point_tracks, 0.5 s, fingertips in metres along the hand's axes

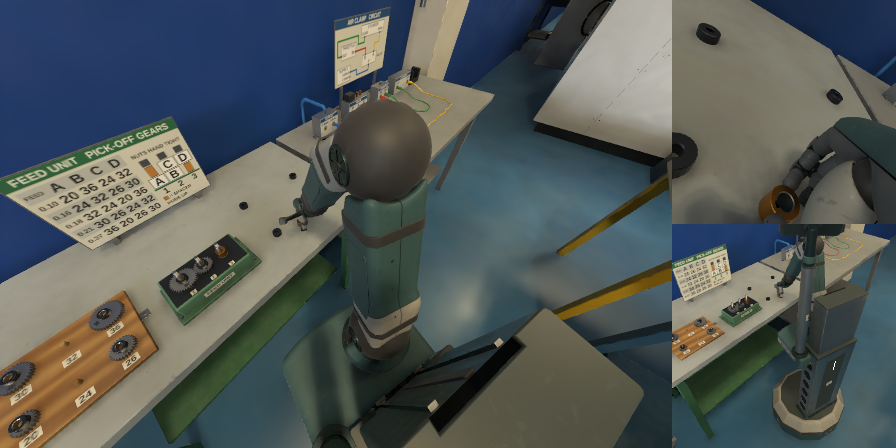R -124 -5 791, -10 65 76, -31 -74 60, 13, tips 17 26 106, 17 65 108, 6 43 74. Base. Camera 1462, 0 -62 -78
0: (299.3, 196.6, 0.701)
1: (301.0, 225.1, 0.782)
2: (299.1, 218.2, 0.801)
3 thumb: (0.017, 0.026, 0.106)
4 index: (0.017, 0.065, 0.108)
5 middle: (0.006, 0.043, 0.074)
base: (0.000, 0.000, 0.000)

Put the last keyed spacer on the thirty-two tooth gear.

0: (298.2, 196.8, 0.700)
1: (300.9, 223.7, 0.786)
2: (299.4, 219.6, 0.798)
3 thumb: (0.018, 0.032, 0.104)
4 index: (0.019, 0.059, 0.105)
5 middle: (0.007, 0.043, 0.069)
